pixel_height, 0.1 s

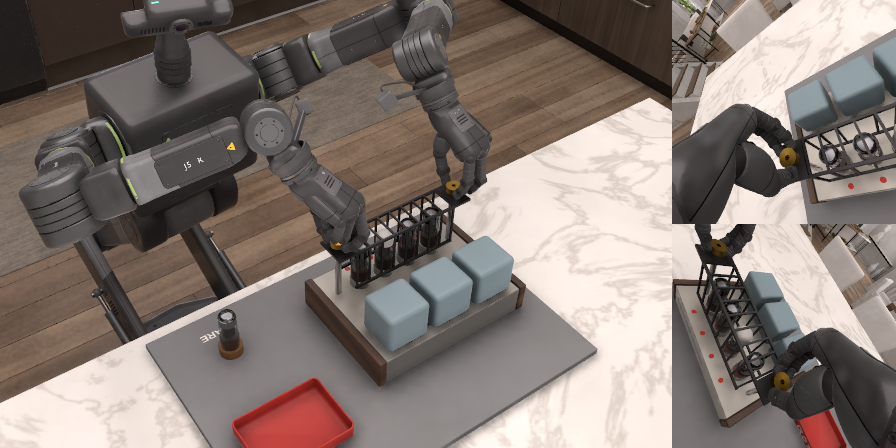R -1 889 942, -1 100 0, 94 1 -33, 16, tips 16 30 124, 24 61 125, 6 62 125, -9 40 59, -21 40 53. L 191 889 1069, -1 100 0, -72 -1 69, 16, tips 13 -29 124, 25 -60 126, 6 -60 125, -10 -40 59, -21 -40 54. Base. Camera 1076, 0 67 74, 100 1 0

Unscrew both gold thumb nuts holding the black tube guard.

R337238188501443500485t500521493i498489496m500489495r500501498l500501499 L453184188500442499485t505478493i497513495m499511495r500499498l500500498 B500500500
